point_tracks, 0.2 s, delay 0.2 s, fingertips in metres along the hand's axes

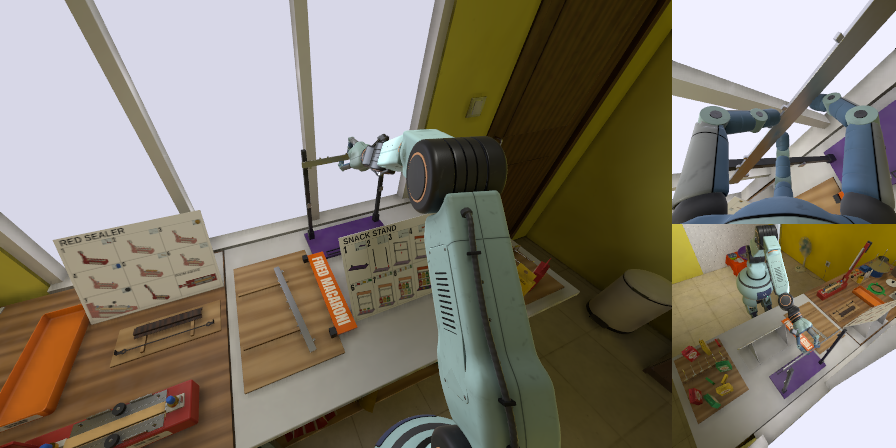R 49 -249 894, -35 -28 90, 20 91 36, 42, tips 0 -13 134, 33 21 146, -32 16 147. Base. Camera 1578, 0 -75 -66
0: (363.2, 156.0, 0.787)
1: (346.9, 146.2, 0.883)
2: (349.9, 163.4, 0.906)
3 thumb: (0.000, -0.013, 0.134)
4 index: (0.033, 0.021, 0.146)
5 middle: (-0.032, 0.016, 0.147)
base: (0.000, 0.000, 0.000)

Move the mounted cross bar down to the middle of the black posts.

0: (362.2, 171.1, 0.822)
1: (347.0, 161.4, 0.919)
2: (349.2, 173.9, 0.937)
3 thumb: (0.000, -0.010, 0.133)
4 index: (0.033, 0.017, 0.146)
5 middle: (-0.027, 0.010, 0.145)
